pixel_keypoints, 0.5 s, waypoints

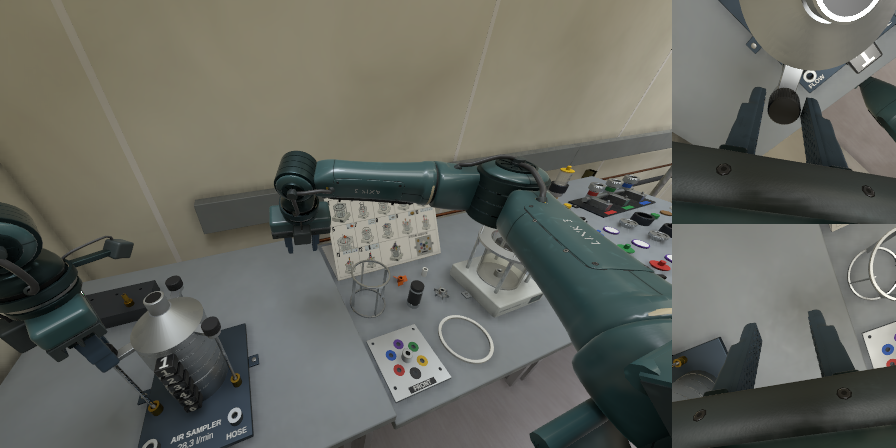R -74 49 556, -7 59 81, 98 -10 15, 42. L -339 186 362, 0 83 56, 80 34 -50, 32. Base. Camera 575, 0 -83 -56

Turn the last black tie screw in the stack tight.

R463481500 L214609499289677566244703435
